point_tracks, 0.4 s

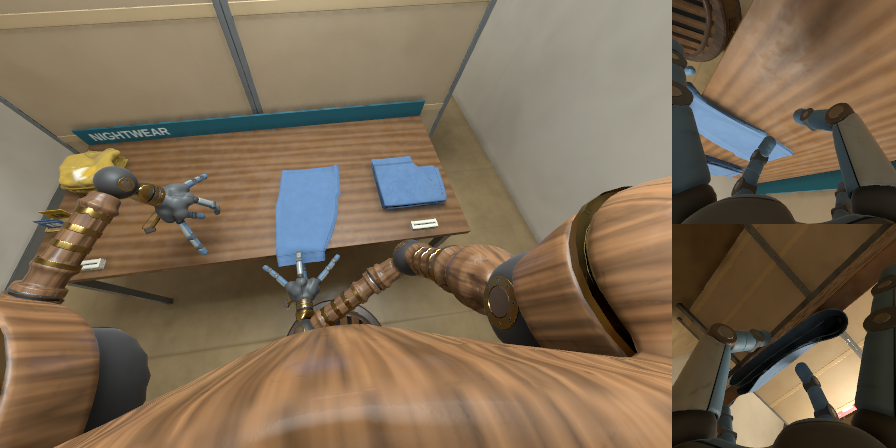R -141 144 913, -16 -75 65, -4 -65 -76, 58, tips 0 -39 179, 144 0 159, 0 39 179, -146 0 158. L -472 -38 826, 28 23 93, -95 23 23, 44, tips 0 32 179, 146 0 157, 0 -32 179, -146 0 158. Base. Camera 870, 0 -45 -89
0: (302.3, 285.6, 0.836)
1: (301.9, 263.2, 0.943)
2: (298.9, 253.1, 0.884)
3: (0.000, -0.039, 0.179)
4: (0.144, 0.000, 0.159)
5: (0.000, 0.039, 0.179)
6: (-0.146, 0.000, 0.158)
10: (176.4, 202.4, 0.714)
11: (199.9, 214.7, 0.834)
12: (214.1, 210.5, 0.819)
13: (0.000, 0.032, 0.179)
14: (0.146, 0.000, 0.157)
15: (0.000, -0.032, 0.179)
16: (-0.146, 0.000, 0.158)
base: (0.000, 0.000, 0.000)

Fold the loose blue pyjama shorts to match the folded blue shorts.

0: (302.4, 284.5, 0.838)
1: (301.8, 262.1, 0.945)
2: (298.8, 252.1, 0.886)
4: (0.146, 0.000, 0.157)
6: (-0.145, 0.000, 0.158)
10: (176.3, 202.4, 0.714)
11: (199.8, 214.8, 0.833)
12: (214.1, 210.5, 0.819)
16: (-0.145, 0.000, 0.158)
